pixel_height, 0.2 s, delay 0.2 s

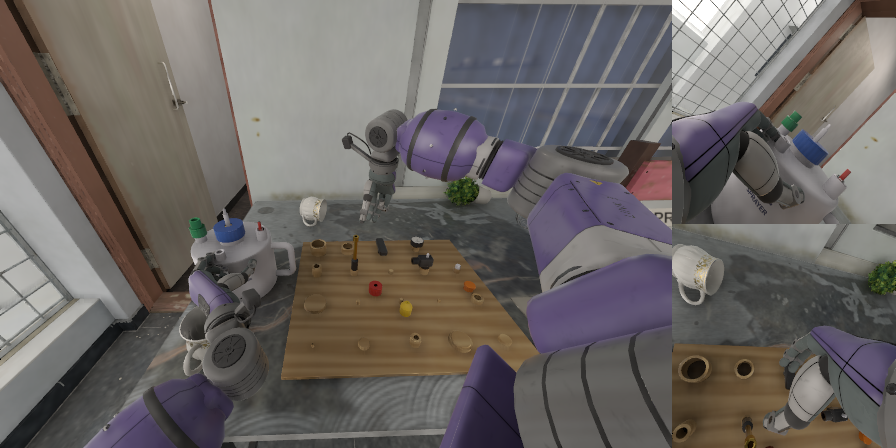R 84 294 530, -26 91 -31, 43 40 81, 66, tips 15 6 124, 23 87 125, 6 87 125, -10 40 66. L -216 309 375, 7 13 99, 98 20 -10, 42, tips 15 -8 125, 15 -86 126, 6 -44 74, -10 -40 66. Base. Head -48 31. Camera 442, 0 51 86, 100 0 0

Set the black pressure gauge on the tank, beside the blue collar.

R399222121514499493499t500500500i500500500m500500500r500500500 L232260130499500499499t500500500i498502500m500500500r500500500 B500500500 E500500
